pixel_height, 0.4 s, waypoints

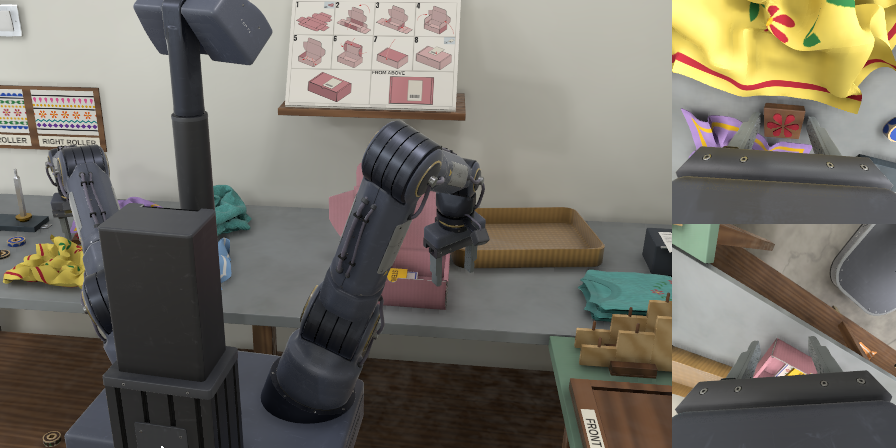R 225 663 1318, 6 97 23, -88 16 -45, 67. L -664 784 1786, -2 98 21, -100 0 -9, 64. Base. Camera 801, 0 39 92, 100 1 0

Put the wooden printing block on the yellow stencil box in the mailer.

L082234017500500500495 B500500500
